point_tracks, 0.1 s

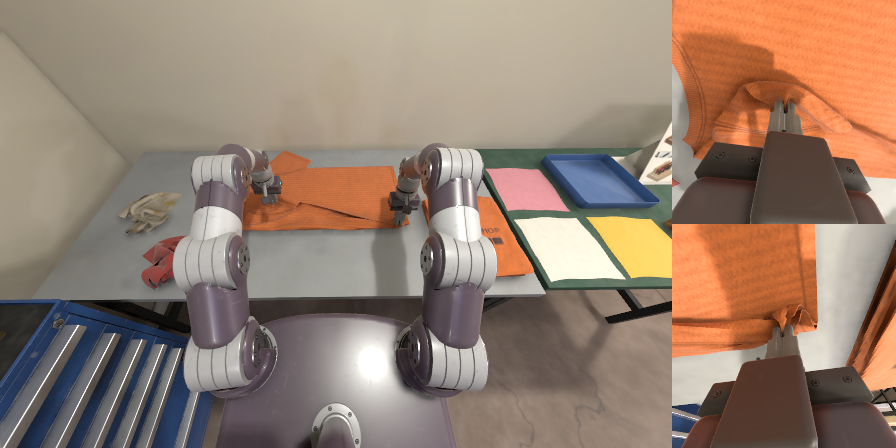R 233 -11 839, 1 70 71, 100 -2 1, 4. L -246 -97 887, 0 43 90, 100 -1 1, 4. Base. Head 0 54. Camera 1505, 0 -58 -81
0: (404.0, 194.7, 0.754)
1: (394.1, 220.2, 0.839)
2: (400.4, 220.1, 0.839)
10: (264.3, 180.2, 0.779)
11: (275.9, 198.3, 0.887)
12: (269.8, 198.4, 0.887)
base: (0.000, 0.000, 0.000)
head: (-0.002, 0.949)

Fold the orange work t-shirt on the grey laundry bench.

0: (403.4, 192.8, 0.760)
1: (393.8, 217.2, 0.849)
2: (399.2, 217.1, 0.849)
10: (265.2, 177.0, 0.793)
11: (276.2, 194.1, 0.903)
12: (271.2, 194.2, 0.903)
